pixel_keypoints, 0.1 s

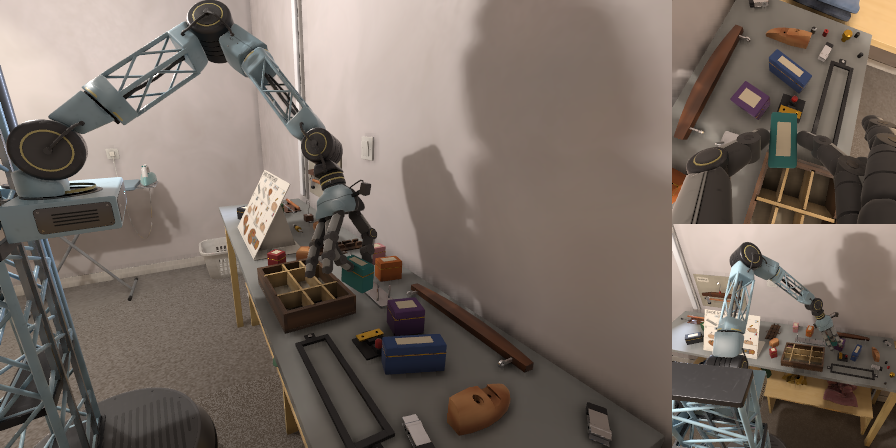R 47 81 731, 29 95 -14, -76 14 -63, 34, tips 0 -30 176, 30 107 170, 0 27 178, -30 111 168. Camera 463, -2 -95 -30

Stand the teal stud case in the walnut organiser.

R496477557514546546500550565t500505499i500504498m500493498r500501499
